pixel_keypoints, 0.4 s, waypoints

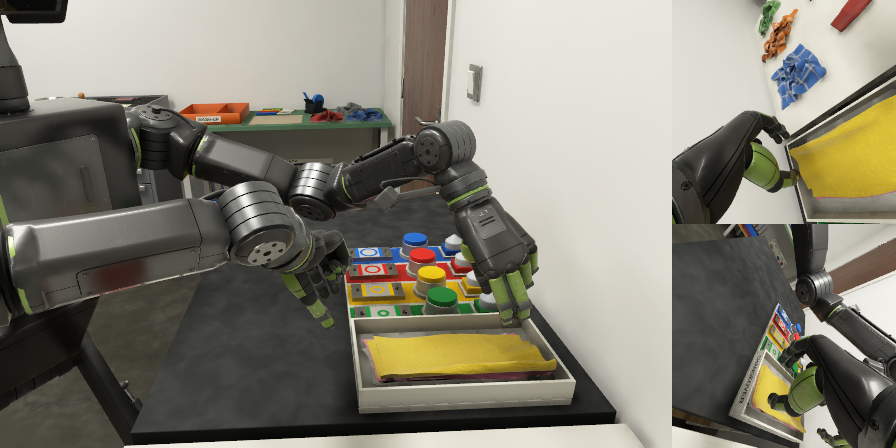R -11 106 639, 41 79 45, 1 -50 87, 49, tips 15 15 124, 24 79 126, 6 79 125, -10 40 66, -22 39 59. L 223 104 654, 33 79 51, -24 -46 86, 49, tips 14 -15 125, 24 -79 126, 7 -80 125, -10 -40 66, -21 -39 59. Base. Camera 494, -2 -92 -38

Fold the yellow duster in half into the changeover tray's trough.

R435511488473649479479597487t500500500i500500500m500500500r500500500l501501500 L657515497646599499686639499t500500500i500500500m500500500r500500500l500500500 B500500500
